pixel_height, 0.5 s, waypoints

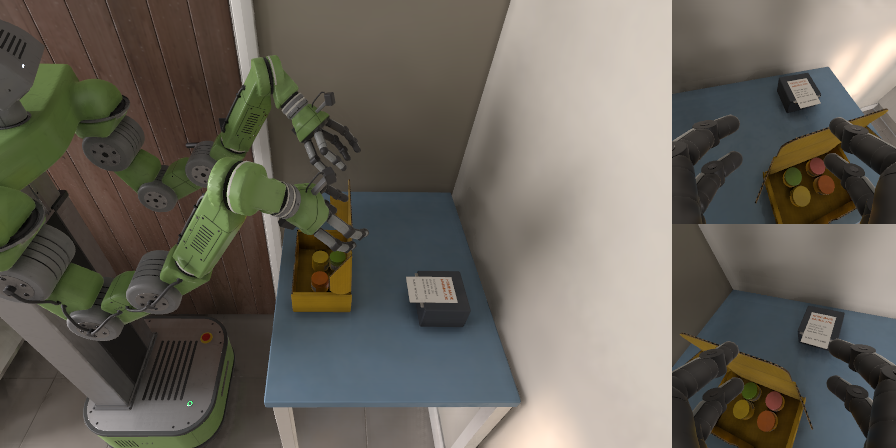R 31 535 549, 68 63 37, 39 11 -91, 78, tips 18 -47 147, 18 47 146, -18 48 146, -18 -47 146. L 28 534 751, 69 63 -36, -37 -12 -92, 78, tips 19 47 147, 18 -47 146, -18 -47 147, -18 46 147. Base. Camera 852, 1 70 71, 100 -2 0

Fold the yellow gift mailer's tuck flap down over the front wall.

R371229292499500507501t500500500i500501500m500500500r500499500 L365168293501500507501t500500500i500500500m500499500r500500499 B500500500
